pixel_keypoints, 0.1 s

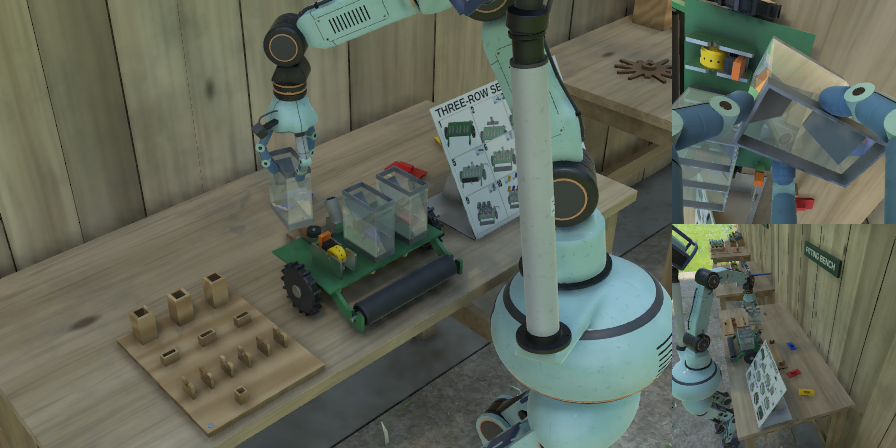R -80 -106 1611, 1 83 55, -43 -50 75, 50, tips 0 -30 145, 30 17 146, -29 17 146. Base. Camera 1054, -4 -84 -55

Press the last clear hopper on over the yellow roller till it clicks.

R480334476491432481475413473t500527487i463479477m538480478
